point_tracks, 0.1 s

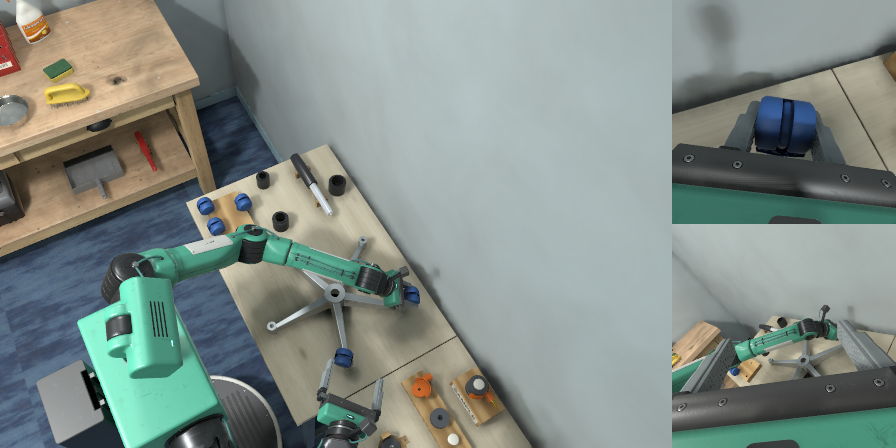R 41 333 1254, 20 -71 68, 89 41 17, 110. L 249 237 1842, 73 33 59, 1 87 -50, 49. Base. Camera 1781, 4 -50 -87
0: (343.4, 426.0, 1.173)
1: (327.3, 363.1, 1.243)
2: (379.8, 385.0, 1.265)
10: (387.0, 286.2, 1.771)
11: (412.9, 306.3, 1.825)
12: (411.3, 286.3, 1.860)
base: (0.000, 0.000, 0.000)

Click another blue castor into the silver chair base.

0: (343.2, 425.8, 1.173)
1: (327.2, 363.0, 1.243)
2: (379.7, 384.8, 1.265)
10: (387.8, 287.3, 1.778)
11: (413.5, 305.3, 1.835)
12: (412.2, 289.1, 1.863)
